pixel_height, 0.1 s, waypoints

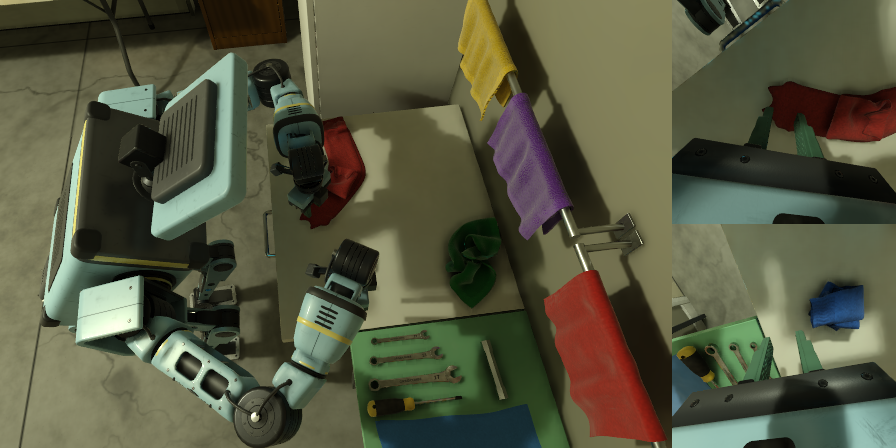R 29 990 309, 0 100 -1, -8 1 100, 33. L -72 1038 566, 1 100 0, 59 -1 80, 31. Base. Camera 1212, -1 90 45, 100 1 0

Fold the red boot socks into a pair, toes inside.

R352296221500501500500 L311207172500500500500
